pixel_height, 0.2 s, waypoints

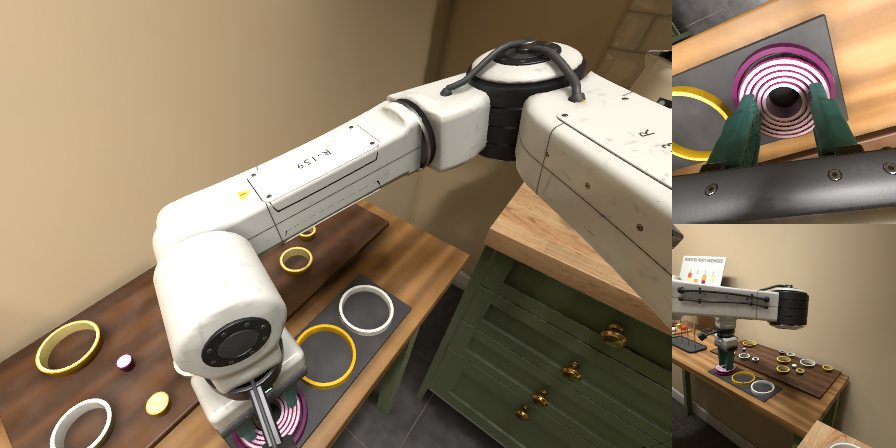R -81 425 131, 0 100 0, -78 0 -63, 44. Base. Camera 459, 0 69 72, 100 0 0

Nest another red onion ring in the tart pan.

R263401048 B500500500
